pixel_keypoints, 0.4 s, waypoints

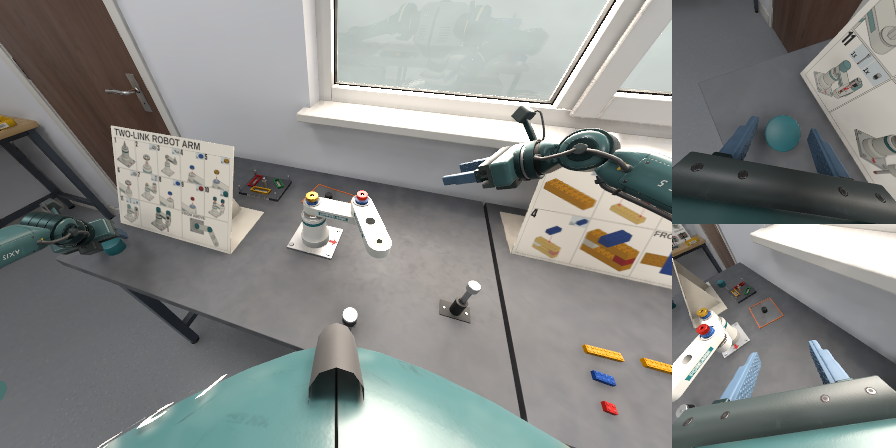R 281 -117 545, -54 -1 84, 74 -48 47, 68. L -653 48 673, -33 19 92, 84 -39 38, 69. Base. Head 0 45. Camera 551, 0 -71 -71

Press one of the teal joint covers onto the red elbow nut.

R681407500 L249521519293520515257539516 B500500500
